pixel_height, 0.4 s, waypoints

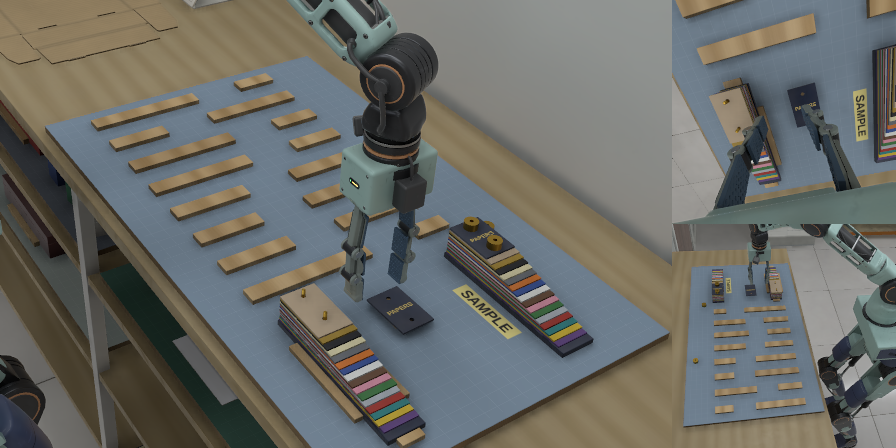R 94 801 973, -1 100 0, 82 0 58, 55. Base. Camera 894, 3 60 80, 100 -5 0

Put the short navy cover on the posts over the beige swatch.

R402280070499498499500 B500500500
